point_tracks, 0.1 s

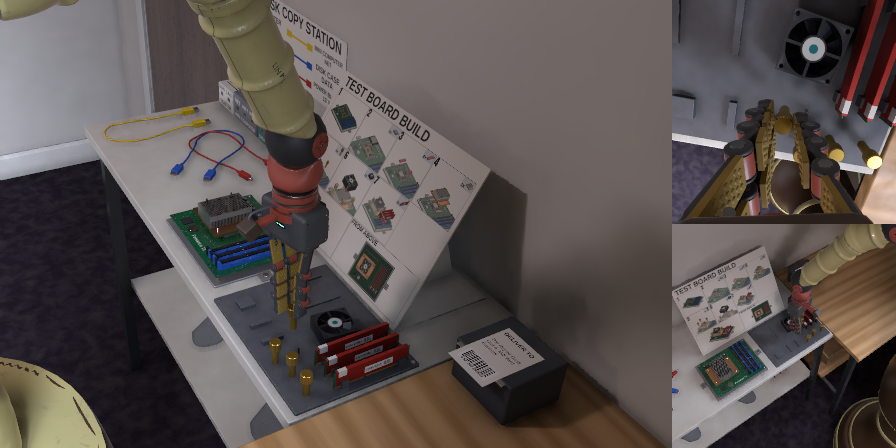R -64 117 1180, -4 83 55, 70 42 -58, 16. Camera 830, 4 -83 -55
0: (293.5, 234.8, 1.114)
1: (284.6, 294.9, 1.191)
2: (300.5, 306.1, 1.170)

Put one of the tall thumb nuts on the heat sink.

0: (285.2, 213.8, 1.148)
1: (278.1, 277.1, 1.217)
2: (289.8, 280.5, 1.211)
